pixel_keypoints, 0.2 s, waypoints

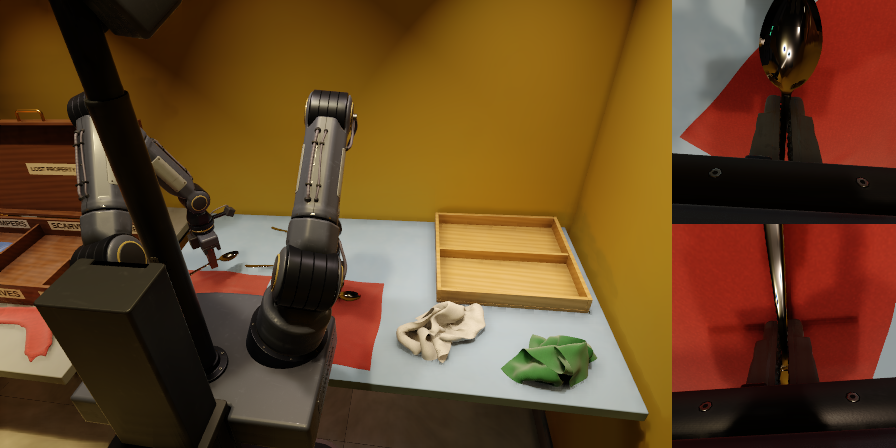R -14 198 1212, 7 83 56, 18 -56 81, 6. L -365 115 1281, 7 83 56, 53 45 -72, 5. Base. Camera 1634, -7 -83 -56

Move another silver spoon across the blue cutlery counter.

R491554500493606503495600497 L367510493377561496377557492
